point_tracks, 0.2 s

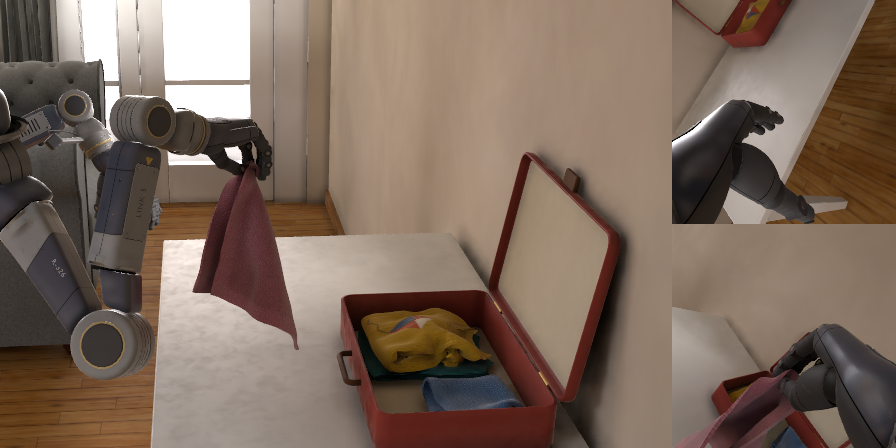R -137 -78 1612, 32 69 65, 59 -68 43, 0, tips 10 47 121, 20 55 125, 3 61 127, -12 52 122, -27 53 109. L -424 -8 2097, -2 94 35, -88 -18 43, 96, tips 15 13 123, 21 -106 124, 4 -107 125, -13 -107 121, -28 -104 102. Base. Camera 858, 2 -94 -35
0: (214.0, 112.4, 1.534)
1: (240.9, 176.4, 1.607)
2: (249.1, 167.8, 1.616)
3: (0.010, 0.047, 0.121)
4: (0.020, 0.055, 0.125)
5: (0.003, 0.061, 0.127)
6: (-0.012, 0.052, 0.122)
7: (-0.027, 0.053, 0.109)
10: (118.2, 160.8, 2.055)
11: (98.1, 213.6, 2.122)
12: (144.7, 224.1, 2.072)
13: (0.015, 0.013, 0.123)
14: (0.021, -0.106, 0.124)
15: (0.004, -0.107, 0.125)
16: (-0.013, -0.107, 0.121)
17: (-0.028, -0.104, 0.102)
base: (0.000, 0.000, 0.000)

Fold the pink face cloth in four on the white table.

0: (214.0, 112.3, 1.534)
1: (240.8, 176.4, 1.607)
2: (249.0, 167.7, 1.616)
3: (0.020, 0.074, 0.106)
4: (0.020, 0.036, 0.116)
5: (0.005, 0.046, 0.120)
6: (-0.012, 0.051, 0.122)
10: (118.3, 160.8, 2.055)
11: (98.1, 213.5, 2.122)
12: (144.7, 224.1, 2.072)
